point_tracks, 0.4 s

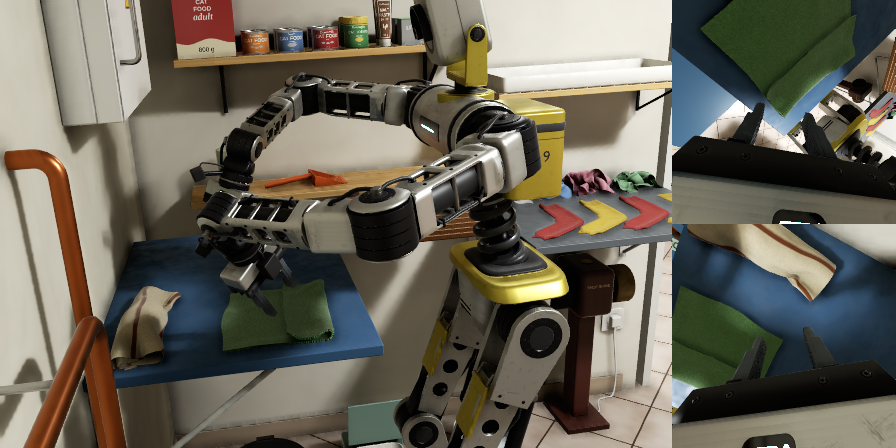R -242 40 1398, -27 95 12, -72 -29 63, 53. L -100 125 1189, 37 66 66, 50 -74 45, 53. Base. Camera 588, -5 -95 -31
0: (232.2, 186.4, 1.383)
1: (228.5, 247.9, 1.375)
2: (206.9, 237.1, 1.421)
10: (246.7, 251.3, 1.111)
11: (289.3, 278.1, 1.206)
12: (266.7, 311.0, 1.173)
base: (0.000, 0.000, 0.000)

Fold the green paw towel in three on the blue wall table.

0: (237.5, 182.1, 1.383)
1: (250.9, 242.0, 1.393)
2: (227.3, 235.2, 1.437)
10: (247.0, 251.6, 1.111)
11: (289.5, 278.4, 1.206)
12: (266.9, 311.3, 1.173)
